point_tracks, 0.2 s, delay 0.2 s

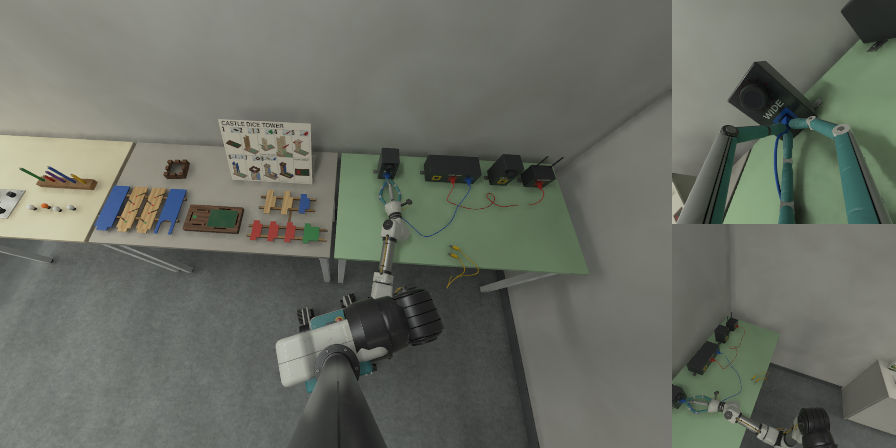R 258 -218 1245, -8 -87 48, 20 46 87, 7, tips 0 -3 197, 14 8 200, -4 10 196. Base. Camera 1099, 0 -40 -92
0: (390.7, 199.3, 1.188)
1: (386.2, 178.0, 1.234)
2: (386.3, 181.2, 1.257)
3: (0.000, -0.003, 0.197)
4: (0.014, 0.008, 0.200)
5: (-0.004, 0.010, 0.196)
base: (0.000, 0.000, 0.000)

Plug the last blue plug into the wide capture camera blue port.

0: (390.8, 200.3, 1.188)
1: (386.3, 177.9, 1.227)
2: (386.6, 183.1, 1.265)
3: (0.000, 0.020, 0.187)
5: (0.008, -0.018, 0.187)
